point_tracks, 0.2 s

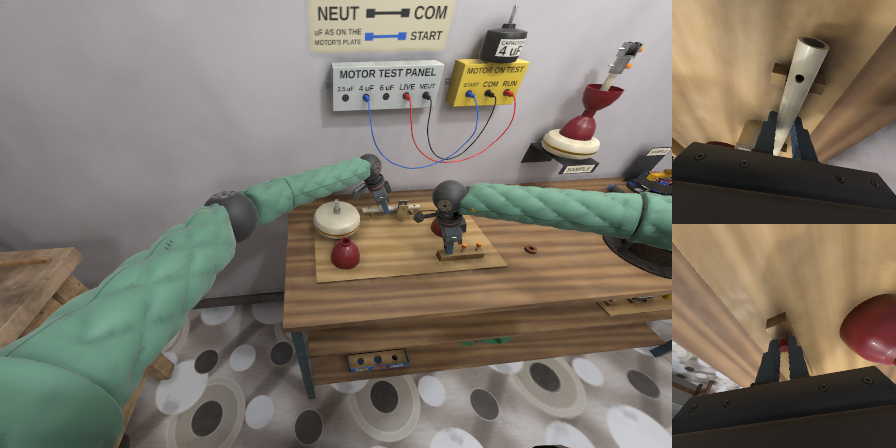R 361 78 822, 26 73 63, 8 -67 74, 13. L 197 -61 1012, 41 65 64, -10 -66 74, 20. Base. Head -6 41. Camera 666, 0 -74 -67
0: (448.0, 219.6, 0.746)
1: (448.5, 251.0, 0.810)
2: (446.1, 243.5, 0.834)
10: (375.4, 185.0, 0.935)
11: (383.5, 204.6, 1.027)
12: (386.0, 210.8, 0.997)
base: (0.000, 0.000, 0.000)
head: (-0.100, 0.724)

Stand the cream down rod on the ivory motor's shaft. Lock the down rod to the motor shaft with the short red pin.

0: (448.3, 218.5, 0.743)
1: (448.3, 248.6, 0.812)
2: (446.8, 244.0, 0.827)
10: (375.7, 182.7, 0.930)
11: (384.4, 204.1, 1.014)
12: (385.6, 207.2, 0.999)
head: (-0.101, 0.724)
